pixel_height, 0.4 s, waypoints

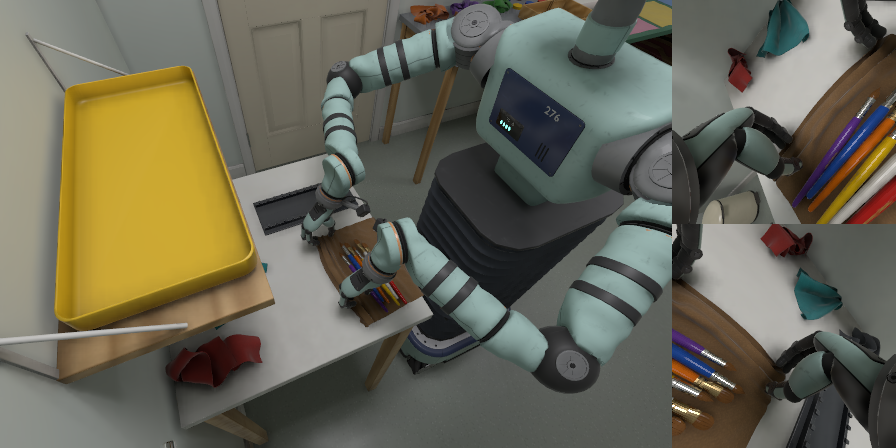R -12 676 460, 23 97 10, -89 25 -39, 24, tips 13 21 105, 18 58 105, 3 57 105. L 70 676 309, 22 97 9, 89 -24 39, 24, tips 13 -21 105, 18 -57 105, 4 -58 105. Base. Camera 709, 2 80 59, 100 -3 0

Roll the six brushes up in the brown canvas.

R322240018500500500500t500501499i500500500m500500500 L357298017500500500501t500500500i500500500m500500500
